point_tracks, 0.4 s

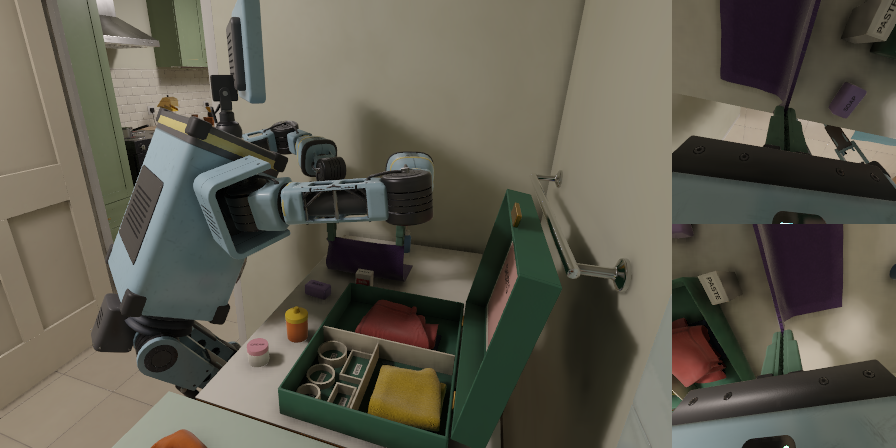R 184 48 1107, 0 93 37, 36 -35 87, 2. L -13 37 1185, 1 93 36, -34 34 -88, 3. Base. Camera 1389, 0 -93 -36
0: (401.9, 200.1, 1.062)
1: (398.3, 241.3, 1.097)
2: (400.0, 238.3, 1.117)
10: (330.4, 197.7, 1.142)
11: (329.5, 236.4, 1.175)
12: (332.2, 233.7, 1.195)
base: (0.000, 0.000, 0.000)

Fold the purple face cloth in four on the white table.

0: (405.0, 200.7, 1.096)
1: (401.0, 241.3, 1.124)
2: (402.4, 239.2, 1.142)
10: (334.9, 197.9, 1.172)
11: (332.9, 236.4, 1.197)
12: (335.7, 234.0, 1.219)
